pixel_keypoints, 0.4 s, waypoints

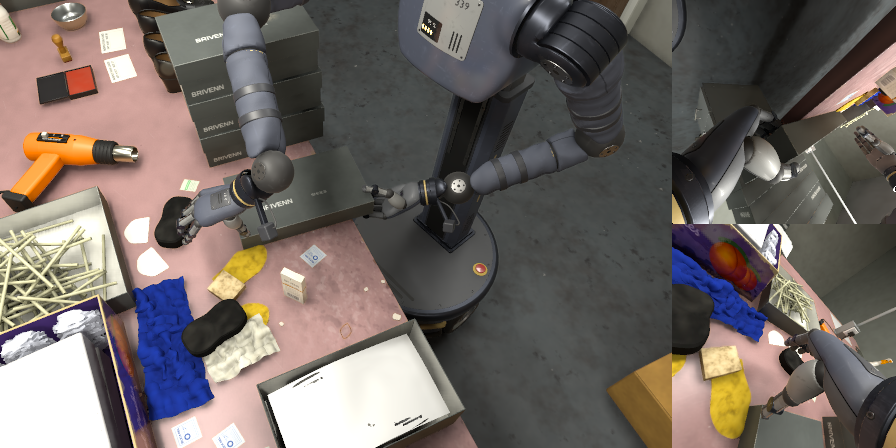R -239 22 978, -17 46 87, -97 8 -23, 96, tips 15 -12 123, 21 106 124, 4 106 125, -13 107 122, -28 104 102. L 57 -59 1121, -92 -23 -32, 40 -52 -76, 48, tips 15 -14 124, 21 -76 125, 4 -77 125, -12 -77 122, -27 -78 109. Camera 1678, 1 -57 -82

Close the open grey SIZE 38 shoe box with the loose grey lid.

R384504534409545530352546524t500500500i500500500m500500500 L568477496527448501518468492t500493500i500508500m500508500r500508500l500506500
